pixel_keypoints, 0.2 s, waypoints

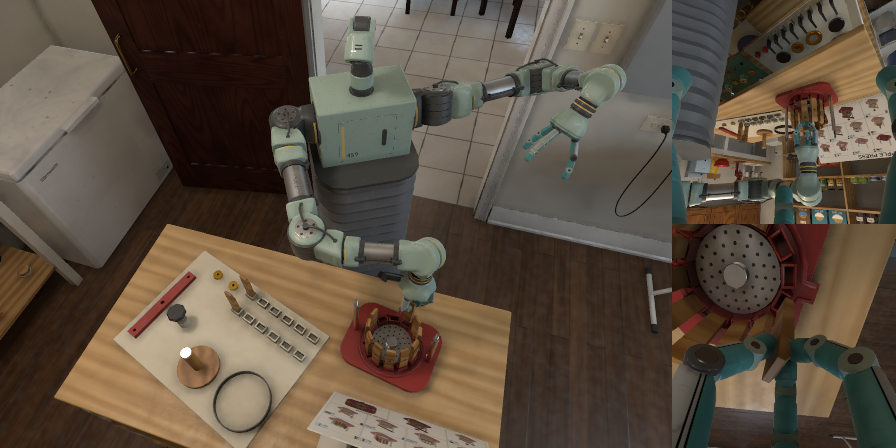R 209 217 1199, 1 60 80, 66 -60 44, 6, tips 0 -15 147, 8 6 144, -7 6 144. L 575 -183 1231, -45 74 50, 82 56 -8, 142, tips 0 82 147, 71 -41 147, -71 -41 147. Base. Camera 1279, -4 -58 -81

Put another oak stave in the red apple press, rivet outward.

R579585503572621503575616500t500518490i497488495m501488496 L732347500727425499677378501 B500500500
